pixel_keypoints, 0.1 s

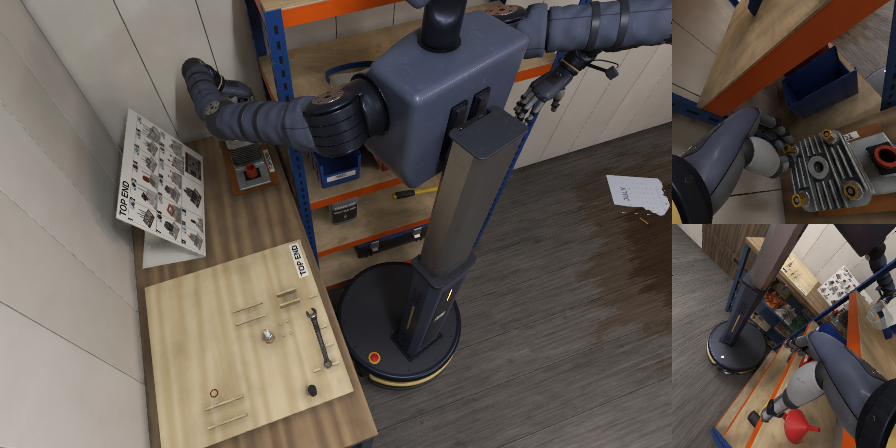R 602 -323 1260, 3 56 83, -88 41 -24, 96, tips 15 -12 123, 21 106 124, 4 106 125, -13 107 122, -28 104 102. L -296 -358 1386, 2 55 83, -87 42 -25, 12, tips 16 -31 125, 24 -60 125, 6 -57 124, -9 -41 58, -22 -39 53. Base. Camera 1135, -4 -55 -83

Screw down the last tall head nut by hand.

R716286499715326499686347499t500500500i500500500m500500500r500500500 L401291499403343494414330504t499508500i500491500m500488501r499500503l501500502 B500500500
